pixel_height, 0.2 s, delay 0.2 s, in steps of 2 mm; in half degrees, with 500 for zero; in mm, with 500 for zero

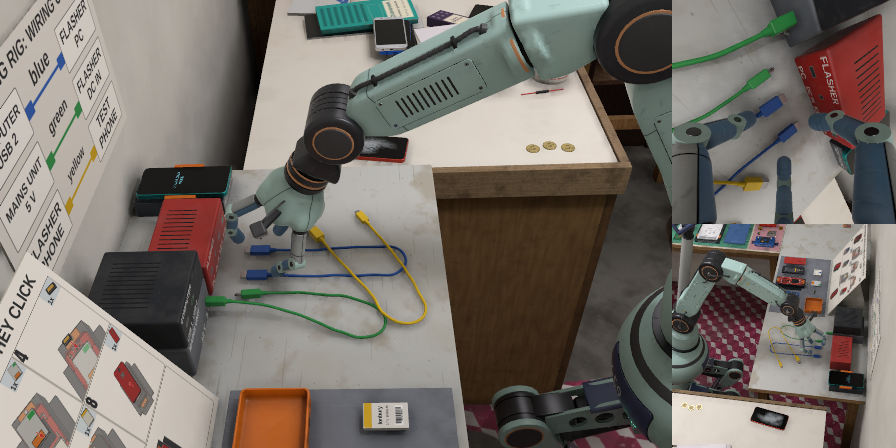R -139 693 723, -46 88 11, -44 -33 84, 63, tips 0 -43 145, 34 19 141, -32 19 139. Camera 1535, -3 67 74, 100 5 0

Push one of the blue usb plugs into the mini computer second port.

R276256413486491509466t500516488i484492492m517490494
